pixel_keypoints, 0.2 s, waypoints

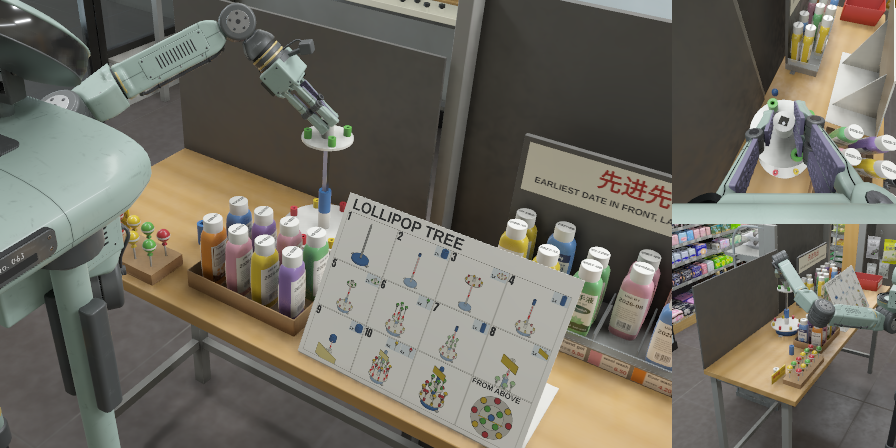R -18 -209 1474, 68 68 27, -22 54 -81, 24. Base. Camera 946, 4 -83 -55

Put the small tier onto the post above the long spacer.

R447303516490362513487374518 B500500500
